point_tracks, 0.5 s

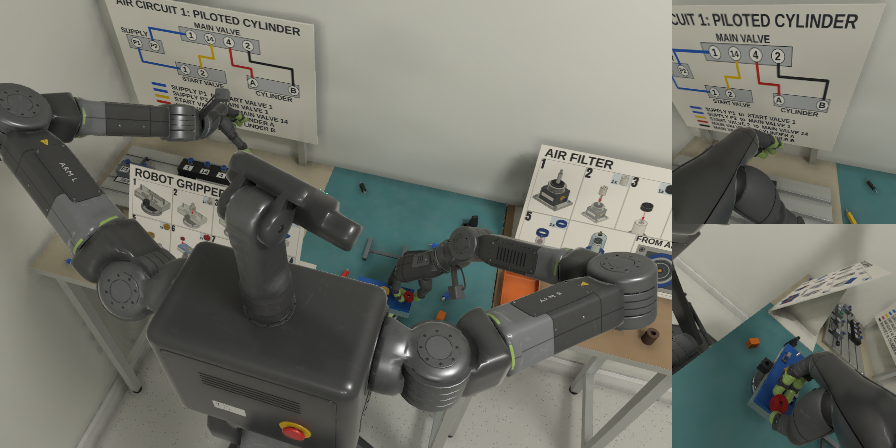R 162 158 1263, 0 64 77, -98 -17 14, 16, tips 14 30 125, 24 62 126, 6 62 125, -10 41 58, -21 40 52. L -213 -204 1318, 57 42 71, 22 75 -62, 96, tips 15 12 123, 21 -106 124, 4 -106 125, -13 -107 122, -28 -104 102. Base. Camera 1159, 0 -64 -77
0: (413.5, 262.6, 1.171)
1: (416.1, 295.7, 1.261)
2: (399.9, 292.7, 1.266)
3: (0.014, 0.030, 0.125)
4: (0.024, 0.062, 0.126)
5: (0.006, 0.062, 0.125)
6: (-0.010, 0.041, 0.058)
7: (-0.021, 0.040, 0.052)
10: (205.5, 105.9, 1.233)
11: (246.3, 151.9, 1.282)
12: (240.4, 119.0, 1.354)
13: (0.015, 0.012, 0.123)
14: (0.021, -0.106, 0.124)
15: (0.004, -0.106, 0.125)
16: (-0.013, -0.107, 0.122)
17: (-0.028, -0.104, 0.102)
base: (0.000, 0.000, 0.000)

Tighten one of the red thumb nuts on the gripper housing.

0: (413.3, 262.8, 1.170)
1: (411.3, 297.3, 1.258)
2: (403.4, 291.6, 1.267)
3: (0.017, 0.045, 0.121)
4: (0.023, 0.055, 0.124)
5: (0.006, 0.055, 0.123)
6: (-0.010, 0.042, 0.056)
7: (-0.021, 0.041, 0.052)
10: (205.3, 105.8, 1.233)
11: (246.2, 151.8, 1.282)
12: (240.3, 119.0, 1.354)
